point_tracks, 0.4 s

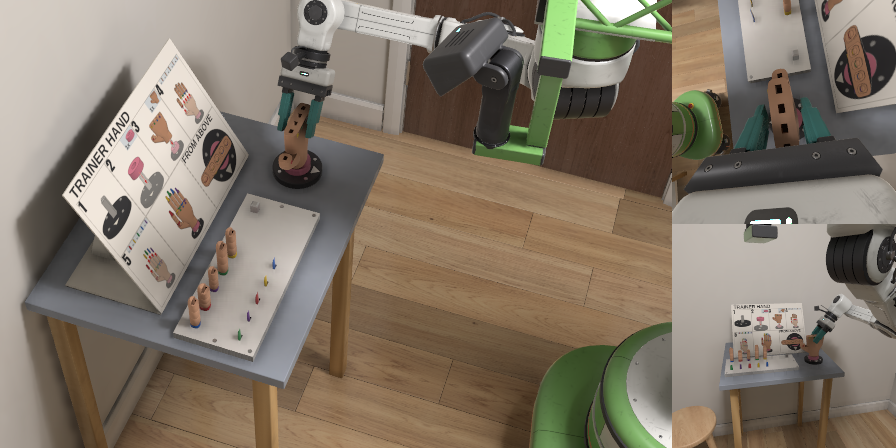R -76 -185 2148, -21 95 25, -95 -26 19, 46. Base. Camera 1641, 3 -65 -76
0: (308.3, 65.4, 2.118)
1: (311.7, 131.0, 2.142)
2: (279.5, 122.6, 2.154)
base: (0.000, 0.000, 0.000)

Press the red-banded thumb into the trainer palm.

0: (308.2, 54.9, 2.099)
1: (311.7, 121.2, 2.122)
2: (279.1, 112.8, 2.135)
